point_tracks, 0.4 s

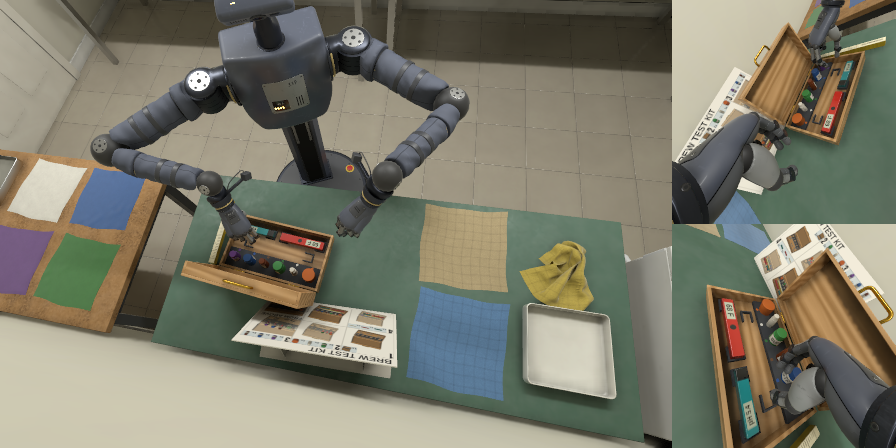R -284 25 1142, 9 34 94, 50 80 -34, 31, tips 15 23 125, 24 70 126, 7 70 126, -10 41 66, -22 39 60. L 48 2 995, 10 35 93, 82 -56 13, 32, tips 15 -23 124, 23 -70 126, 6 -70 125, -10 -40 66, -21 -39 60. Base. Camera 1960, -10 -35 -93
0: (237.2, 217.7, 1.029)
1: (246.7, 224.2, 1.150)
2: (253.1, 236.7, 1.133)
3: (0.015, 0.023, 0.125)
4: (0.024, 0.070, 0.126)
5: (0.007, 0.070, 0.126)
6: (-0.010, 0.041, 0.066)
7: (-0.022, 0.039, 0.060)
10: (349.1, 207.3, 0.883)
11: (358.7, 218.6, 0.998)
12: (344.3, 228.7, 0.992)
13: (0.015, -0.023, 0.124)
14: (0.023, -0.070, 0.126)
15: (0.006, -0.070, 0.125)
16: (-0.010, -0.040, 0.066)
17: (-0.021, -0.039, 0.060)
base: (0.000, 0.000, 0.000)

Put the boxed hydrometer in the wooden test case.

0: (221.8, 215.5, 1.039)
1: (232.2, 224.1, 1.159)
2: (241.5, 233.8, 1.142)
6: (-0.010, 0.041, 0.067)
7: (-0.021, 0.040, 0.060)
10: (349.1, 207.4, 0.883)
11: (358.7, 218.7, 0.998)
12: (344.3, 228.7, 0.992)
